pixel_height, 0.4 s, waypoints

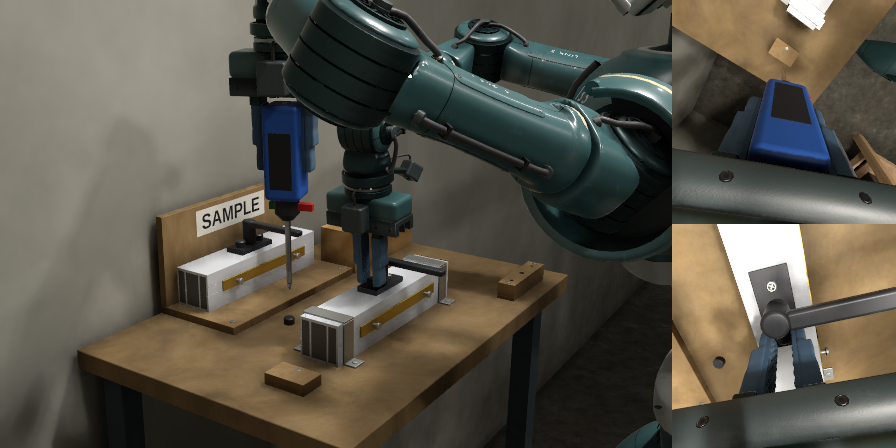R 50 414 1121, 5 100 6, 82 -1 -57, 15. L -56 211 946, 1 100 0, 97 -1 -25, 42. Base. Camera 497, 0 29 96, 100 0 0

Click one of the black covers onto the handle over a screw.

R371274082500500500515 L285157287500500500490 B500500500
